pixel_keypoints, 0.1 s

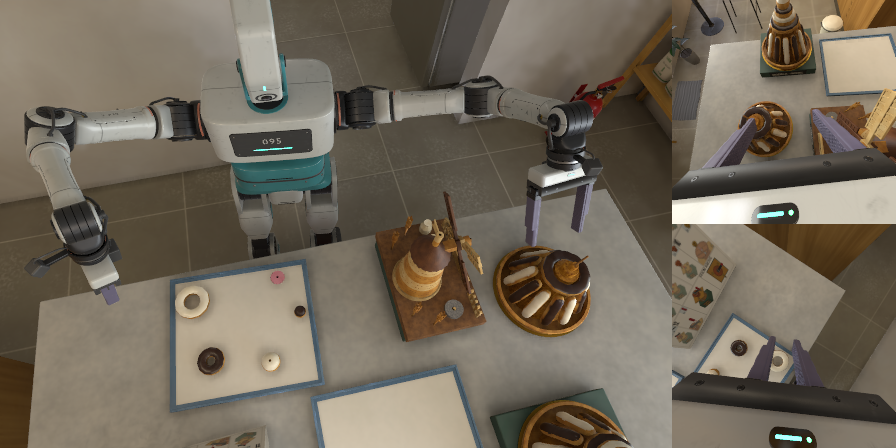R -490 144 915, -22 57 79, -58 -73 36, 32. L 483 19 942, 15 84 51, -95 26 -15, 105. Base. Camera 1204, 2 -45 -89

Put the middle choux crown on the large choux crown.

R261557500278612500268584500 L710427454675512459728495456 B500500500
